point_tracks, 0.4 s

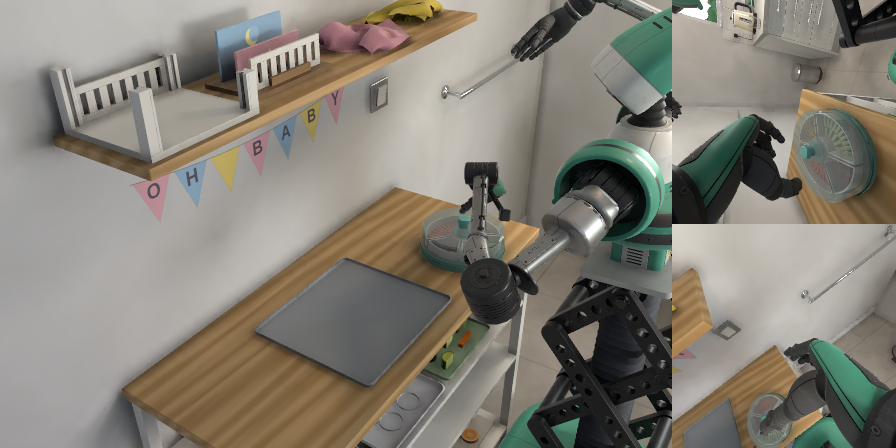R 497 -462 1752, -67 74 -2, -14 -10 98, 96, tips 15 -12 123, 21 106 124, 4 106 125, -13 107 122, -28 104 102. L 347 -47 1664, -32 42 85, -83 30 -47, 40, tips 16 -9 124, 15 -84 126, 6 -43 74, -10 -40 64, -22 -39 59. Base. Camera 1007, -4 -86 -51
0: (554.9, 13.5, 1.755)
1: (534.0, 43.3, 1.695)
2: (515.4, 50.3, 1.810)
3: (0.015, -0.012, 0.123)
4: (0.021, 0.106, 0.124)
5: (0.004, 0.106, 0.125)
6: (-0.013, 0.107, 0.122)
7: (-0.028, 0.104, 0.102)
10: (500.0, 181.4, 1.562)
11: (465.4, 207.6, 1.650)
12: (483.1, 200.8, 1.678)
13: (0.016, -0.009, 0.124)
14: (0.015, -0.084, 0.126)
15: (0.006, -0.043, 0.074)
16: (-0.010, -0.040, 0.064)
17: (-0.022, -0.039, 0.059)
base: (0.000, 0.000, 0.000)

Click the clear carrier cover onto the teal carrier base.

0: (554.7, 13.6, 1.756)
1: (533.8, 43.4, 1.696)
2: (515.2, 50.4, 1.811)
10: (502.1, 184.6, 1.549)
11: (467.2, 211.1, 1.637)
12: (485.0, 204.2, 1.665)
16: (-0.010, -0.040, 0.065)
17: (-0.021, -0.039, 0.058)
